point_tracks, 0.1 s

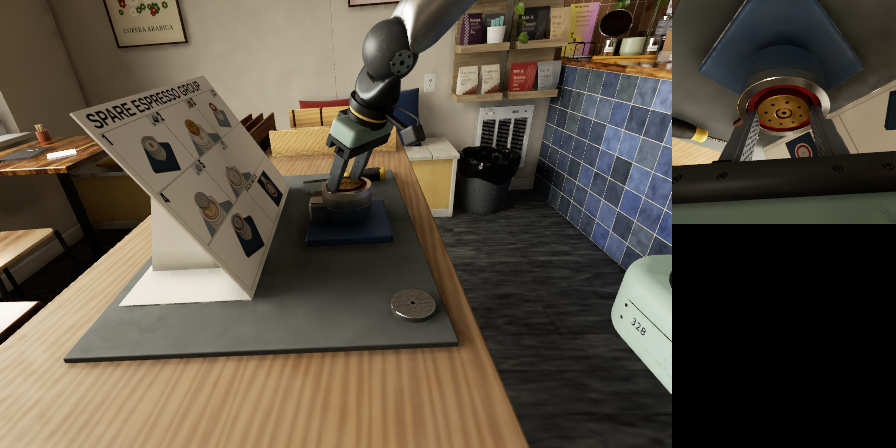R 17 -81 636, -26 69 68, -65 39 -65, 51. Camera 1166, -7 -88 -46
0: (365.6, 117.7, 0.555)
1: (356.6, 171.7, 0.659)
2: (331.5, 184.0, 0.613)

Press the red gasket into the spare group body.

0: (364.8, 121.2, 0.558)
1: (356.8, 175.1, 0.661)
2: (331.8, 187.6, 0.615)
